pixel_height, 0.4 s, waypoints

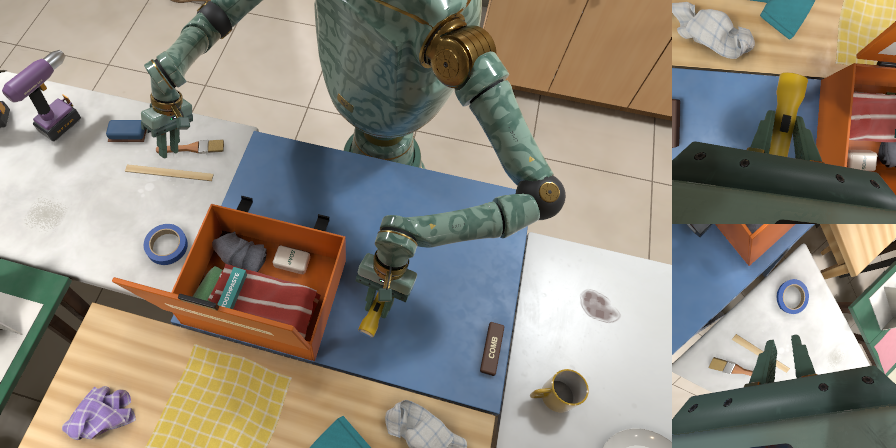R -426 1158 835, -18 94 -30, -64 -34 -69, 22. L 64 1190 441, -16 93 -34, -91 0 42, 26. Base. Camera 1368, -2 88 48, 100 2 0

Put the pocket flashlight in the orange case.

R168149210 L303286191499489500495 B500500500
